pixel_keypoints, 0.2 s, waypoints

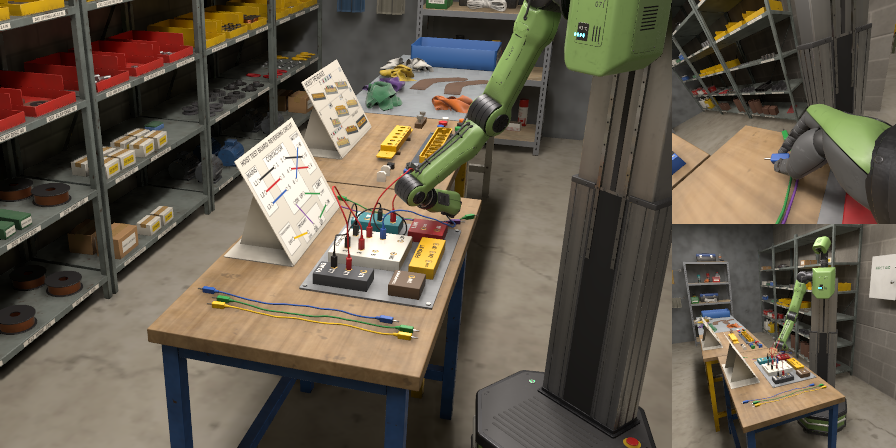R 311 -44 2222, 6 30 95, 100 0 -6, 1, tips 14 35 125, 16 58 127, 7 45 63, -10 43 56. Base. Camera 1676, 1 -92 -40

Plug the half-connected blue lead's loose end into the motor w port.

R608455497604475497609474497t502513496i502485495m500500500r500499500 B500500500
